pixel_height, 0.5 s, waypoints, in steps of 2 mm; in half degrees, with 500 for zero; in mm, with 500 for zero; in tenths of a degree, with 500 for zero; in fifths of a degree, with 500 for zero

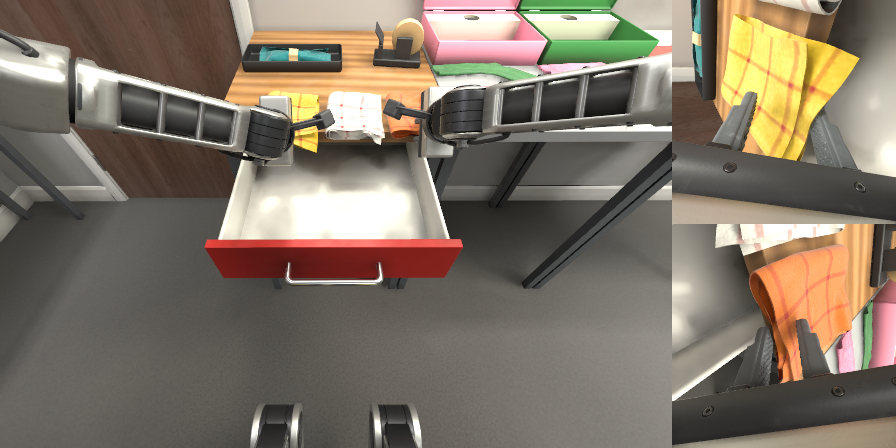R 172 358 522, -1 64 77, -1 -77 64, 25. L -101 359 521, -1 55 83, 0 83 -55, 52. Base. Head 0 52. Camera 1172, 0 79 62, 100 0 0

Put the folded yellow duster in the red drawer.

R420129407500500501485 L285130406500500500484 B500500500 E500502
